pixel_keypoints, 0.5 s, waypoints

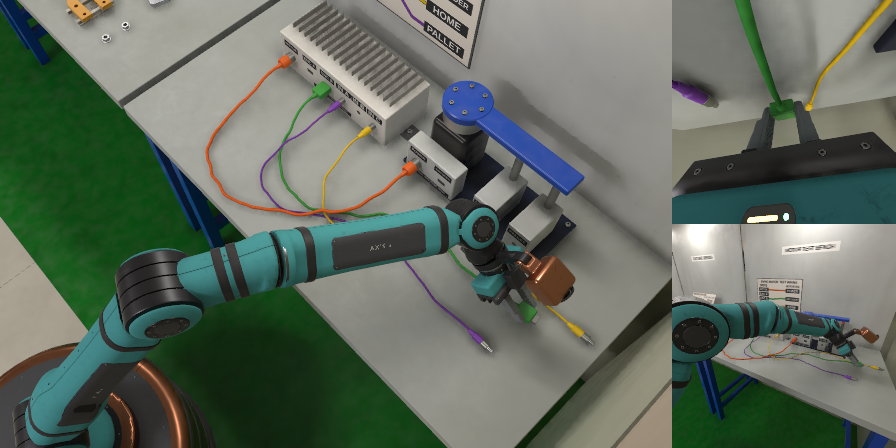R 363 164 1276, 55 73 40, 66 -68 34, 29. Camera 1261, -3 -46 -89

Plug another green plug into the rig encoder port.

R619528488654585500658559500
